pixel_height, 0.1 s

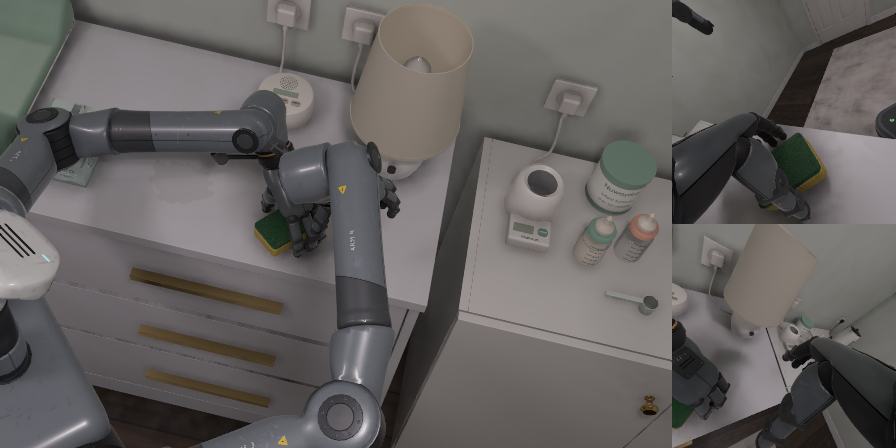R 155 1203 803, 0 100 0, 84 0 55, 96, tips 17 -13 122, 29 106 124, 6 107 125, -18 107 121. L 63 1384 883, 1 100 0, -63 0 78, 90, tips 17 7 124, 28 -100 124, 6 -100 124, -17 -100 121. Camera 1410, 9 84 54, 99 -11 0

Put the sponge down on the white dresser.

R348211207 L284223036500500500499t500500500i500501500m500500500r500501501
